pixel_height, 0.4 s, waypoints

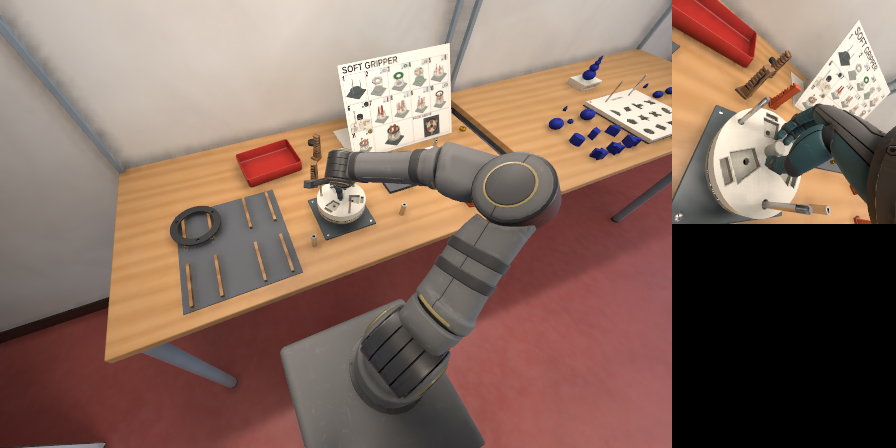R 14 576 538, 3 100 1, 9 -1 100, 27, tips 12 19 104, 18 59 105, 3 59 105. Base. Camera 663, 0 80 59, 100 0 0

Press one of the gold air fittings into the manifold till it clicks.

R349169155500500500501t500500500i501499500m500499500 B500500500
